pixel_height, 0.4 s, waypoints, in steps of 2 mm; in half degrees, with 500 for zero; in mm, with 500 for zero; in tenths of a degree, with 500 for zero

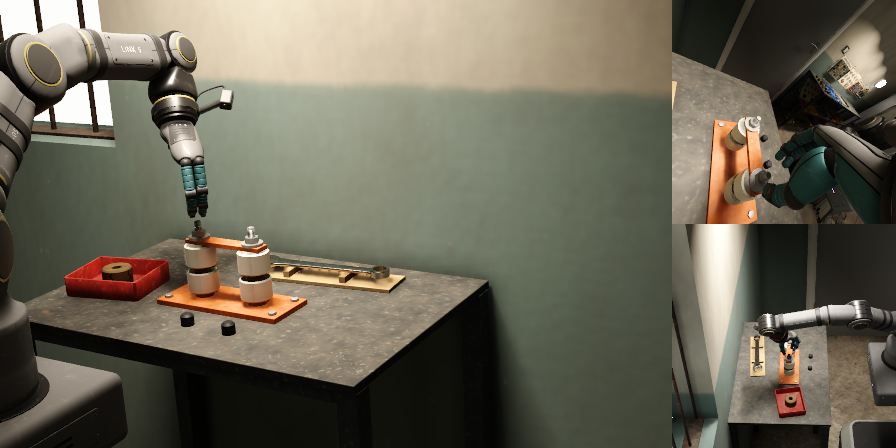R -216 380 1422, 0 100 1, 19 1 -98, 30, tips 13 18 104, 20 61 105, 6 61 105. Base. Camera 1319, -2 28 96, 100 6 0

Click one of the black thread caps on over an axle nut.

R195202470499420499501t500500500i500501500m500500500 B500500500
